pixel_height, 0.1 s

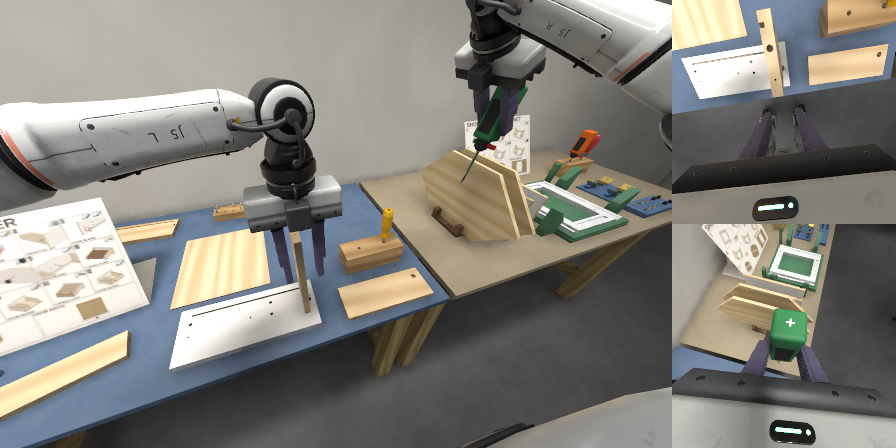R 346 144 516, 51 80 30, 46 4 -89, 42. L -57 320 256, 2 100 -6, 95 0 31, 44. Base. Camera 567, 0 64 77, 100 0 0

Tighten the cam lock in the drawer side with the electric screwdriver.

R491138408494501516490 L304278215518500506500
